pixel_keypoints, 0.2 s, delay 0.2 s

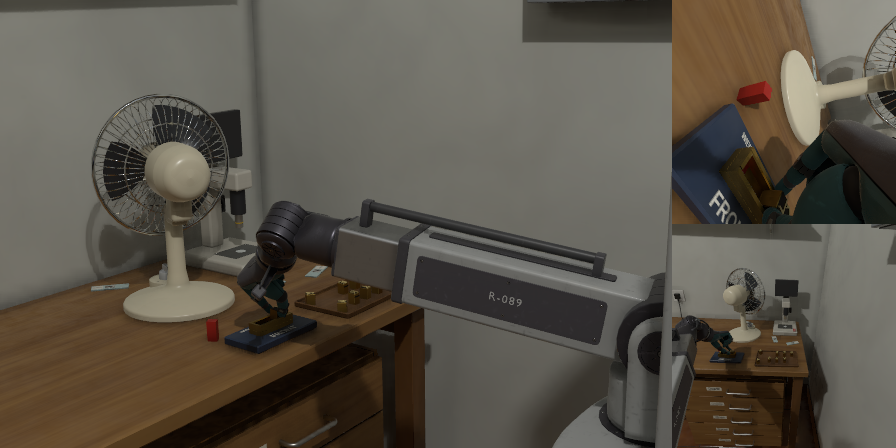R -104 146 1536, 35 71 62, -78 -14 60, 0, tips 15 35 121, 16 63 122, 7 33 78, -8 29 70, -17 31 63. Camera 557, -3 -97 -24

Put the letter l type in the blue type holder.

R410556501t500499500i500501500m500500500r499500500l499500500
